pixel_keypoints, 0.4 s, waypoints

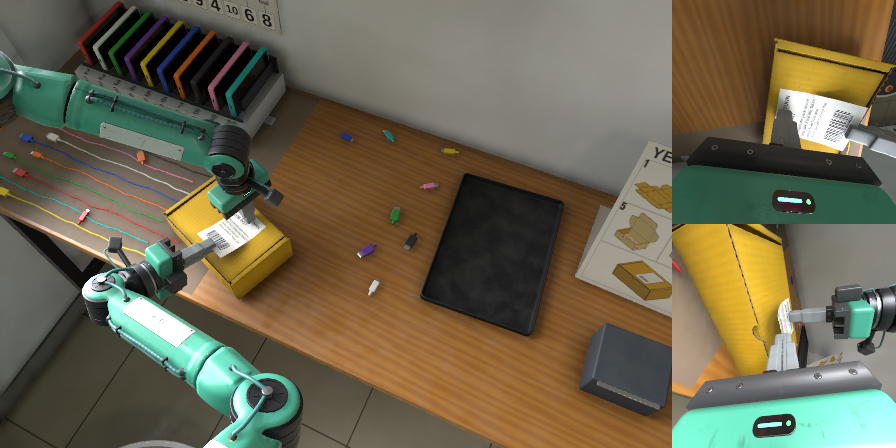R -248 43 1097, 70 -42 58, 19 -67 -72, 0. L -176 -16 1137, 3 51 86, -72 61 -34, 0. Base. Camera 1044, -4 -51 -86

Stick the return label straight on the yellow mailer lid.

R317574496371539501371522491 L401436503408492503416483503 B500499500
